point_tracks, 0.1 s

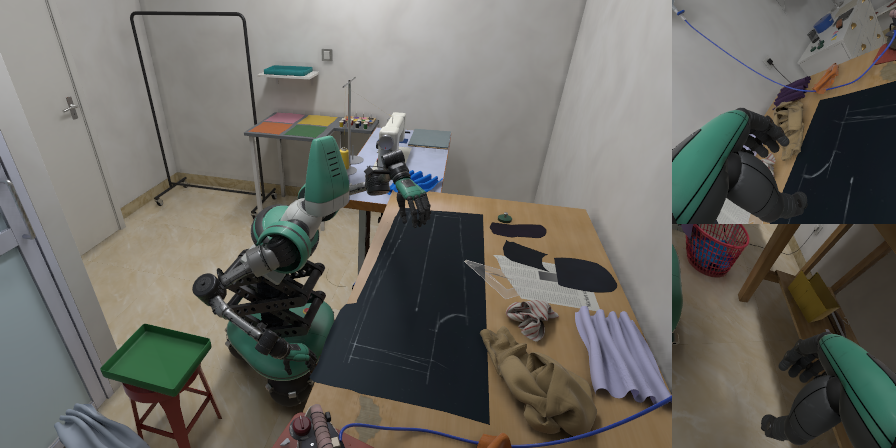R -131 505 1458, 3 86 50, 85 -28 44, 55, tips 15 12 125, 21 82 125, 4 82 125, -13 82 122, -28 84 110. L 237 -8 1316, 13 97 20, -34 -15 93, 57, tips 15 -10 124, 21 -82 126, 4 -83 125, -13 -83 121, -28 -85 109. Base. Camera 1731, -1 -86 -51
0: (295.2, 341.7, 1.398)
1: (288.2, 370.9, 1.441)
2: (307.2, 361.6, 1.474)
3: (0.015, 0.012, 0.125)
4: (0.021, 0.082, 0.125)
5: (0.004, 0.082, 0.125)
6: (-0.013, 0.082, 0.122)
7: (-0.028, 0.084, 0.110)
10: (405.8, 183.0, 1.292)
11: (403.3, 218.7, 1.352)
12: (415.7, 222.1, 1.280)
13: (0.015, -0.010, 0.124)
14: (0.021, -0.082, 0.126)
15: (0.004, -0.083, 0.125)
16: (-0.013, -0.083, 0.121)
17: (-0.028, -0.085, 0.109)
base: (0.000, 0.000, 0.000)

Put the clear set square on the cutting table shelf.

0: (290.8, 334.2, 1.374)
1: (283.4, 364.3, 1.416)
2: (302.6, 354.9, 1.451)
4: (0.021, 0.081, 0.126)
10: (405.9, 183.1, 1.292)
11: (403.4, 218.8, 1.351)
12: (415.7, 222.2, 1.280)
13: (0.015, -0.011, 0.124)
14: (0.022, -0.083, 0.125)
16: (-0.012, -0.083, 0.121)
